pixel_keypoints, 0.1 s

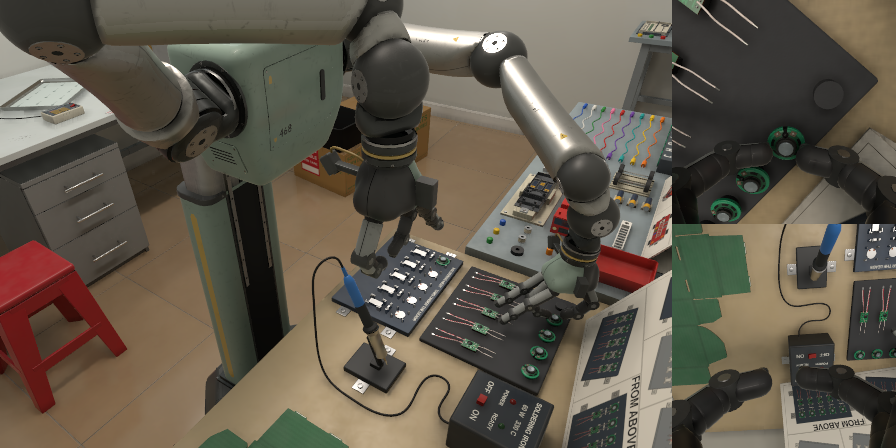R 65 47 625, 5 82 57, 57 -49 66, 16, tips 0 -18 129, 23 99 133, 0 16 131, -23 99 133. L 413 176 935, -1 82 58, 100 4 -4, 16, tips 0 18 129, 23 -101 131, 0 -16 131, -23 -102 129. Base. Camera 711, -4 -82 -57

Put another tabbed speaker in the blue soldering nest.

R551431500543566500557543500t500500500i500505496m500500500r500505496 L733567503723639502707639502t500500500i500498498m500500500r500500500 B500500500
